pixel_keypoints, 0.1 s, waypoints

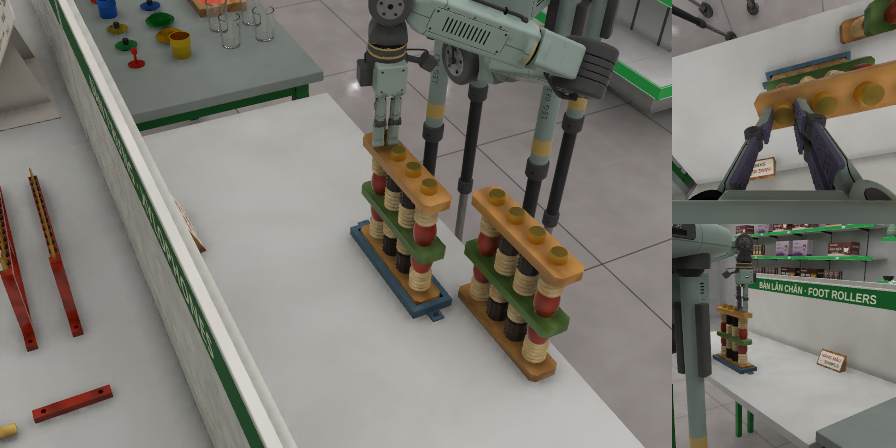R 82 -165 1368, 0 76 65, 20 63 -75, 26. Base. Camera 1021, 0 -77 -64

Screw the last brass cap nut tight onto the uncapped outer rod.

R549265501549353492542360509 B500500500
